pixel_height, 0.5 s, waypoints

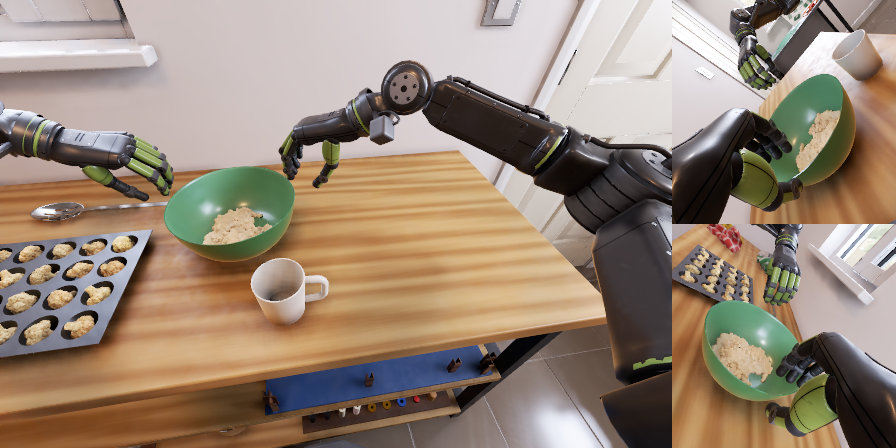R -56 279 425, -29 95 5, -93 -30 20, 32, tips 15 23 124, 21 71 125, 4 71 125, -12 71 121, -27 73 109. L -335 299 406, 30 93 22, -94 32 -6, 32, tips 15 -23 125, 21 -70 125, 4 -70 125, -12 -71 122, -27 -73 110. Base. Head -9 43. Camera 435, 0 68 73, 100 0 0

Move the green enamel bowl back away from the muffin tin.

R298191131503490504499t500500500i500500500m500500500r500500500l500501500 L154189126506517499500t500500500i499500500m500499500r500500500l500500500 B500500500 E500500
